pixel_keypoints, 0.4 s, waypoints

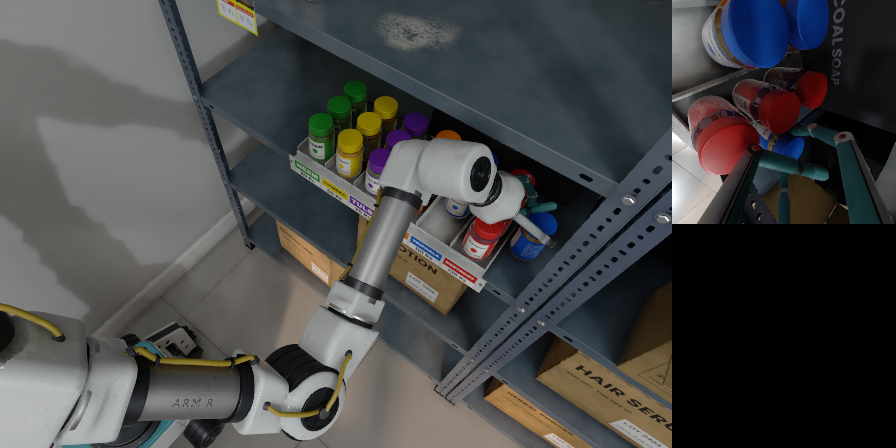R 350 -6 817, 65 23 73, 76 -29 -58, 66, tips 0 54 154, 15 9 200, -40 23 200. Base. Camera 1573, 0 -52 -85

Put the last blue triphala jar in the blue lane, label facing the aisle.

R669464486674498484714480494t500500500i486500496m514496498 B500500500
